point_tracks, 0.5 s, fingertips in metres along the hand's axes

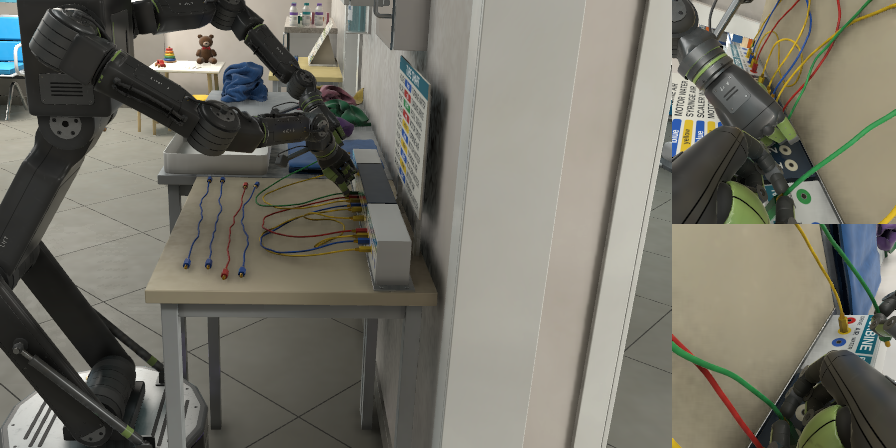R 34 -69 1834, 56 81 15, -6 -13 99, 0, tips 20 36 106, 19 54 107, 7 45 63, -10 43 56, -22 42 51. L 2 -172 1938, 52 79 32, -4 -35 94, 0, tips 18 -38 107, 19 -55 108, 6 -44 67, -10 -41 60, -21 -40 54. Base. Camera 597, 3 -94 -34
0: (321.1, 154.8, 1.817)
1: (349.0, 195.3, 1.824)
2: (348.3, 194.5, 1.844)
3 thumb: (0.020, 0.036, 0.106)
4 index: (0.019, 0.054, 0.107)
5 middle: (0.007, 0.045, 0.063)
6 ring: (-0.010, 0.043, 0.056)
7 little: (-0.022, 0.042, 0.051)
10: (311.3, 118.9, 1.900)
11: (335.7, 156.3, 1.948)
12: (336.1, 158.3, 1.929)
13 thumb: (0.018, -0.038, 0.107)
14 index: (0.019, -0.055, 0.108)
15 middle: (0.006, -0.044, 0.067)
16 ring: (-0.010, -0.041, 0.060)
17 little: (-0.021, -0.040, 0.054)
base: (0.000, 0.000, 0.000)

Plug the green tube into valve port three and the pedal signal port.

0: (318.6, 154.6, 1.815)
1: (346.5, 195.1, 1.823)
2: (345.9, 194.3, 1.842)
3 thumb: (0.018, 0.045, 0.103)
4 index: (0.020, 0.047, 0.103)
7 little: (-0.022, 0.042, 0.052)
10: (311.7, 119.1, 1.901)
11: (336.1, 156.5, 1.948)
12: (336.4, 158.5, 1.929)
13 thumb: (0.018, -0.041, 0.105)
14 index: (0.019, -0.052, 0.106)
16 ring: (-0.011, -0.042, 0.059)
base: (0.001, 0.000, -0.001)
